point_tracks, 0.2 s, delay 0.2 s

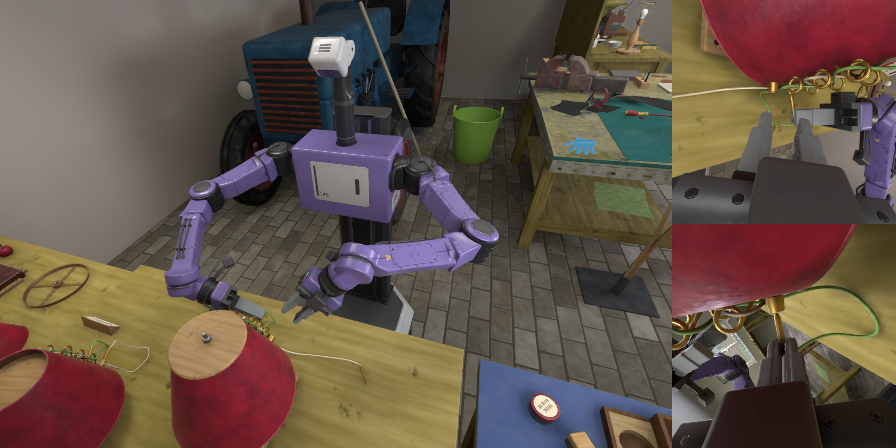R -197 230 854, 90 42 7, -29 47 83, 5. L -99 203 770, -68 59 44, -71 -67 -20, 26. Base. Camera 787, -8 -79 -61
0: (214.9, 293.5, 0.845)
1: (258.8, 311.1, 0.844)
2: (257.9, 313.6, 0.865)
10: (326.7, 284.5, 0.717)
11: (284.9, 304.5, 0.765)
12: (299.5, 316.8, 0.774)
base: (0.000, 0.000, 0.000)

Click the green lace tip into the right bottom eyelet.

0: (212.9, 299.4, 0.837)
1: (257.1, 317.5, 0.838)
2: (256.4, 319.4, 0.854)
10: (326.7, 284.6, 0.717)
11: (284.9, 304.6, 0.765)
12: (299.5, 316.8, 0.774)
